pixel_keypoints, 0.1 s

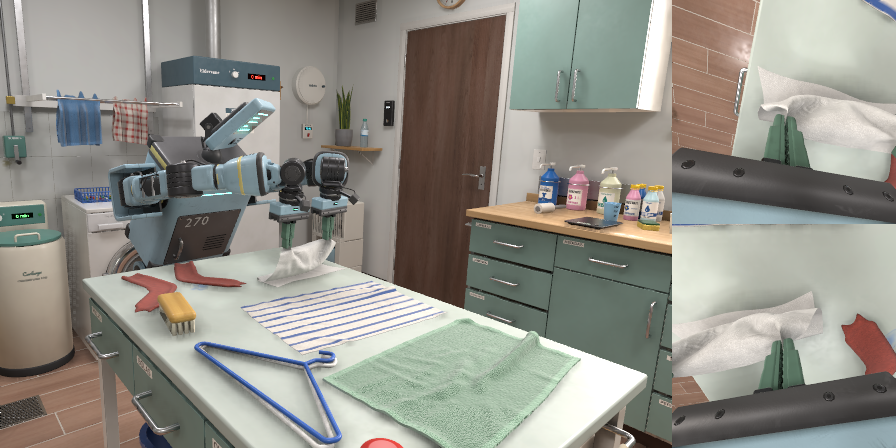R -140 56 1380, -11 96 25, -70 11 -71, 2. L -28 36 1491, -8 96 27, -70 14 -70, 2. Base. Camera 1300, 3 -98 -20

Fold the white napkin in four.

R451453501449513499446513504 L491446501487503504490503499 B500500500
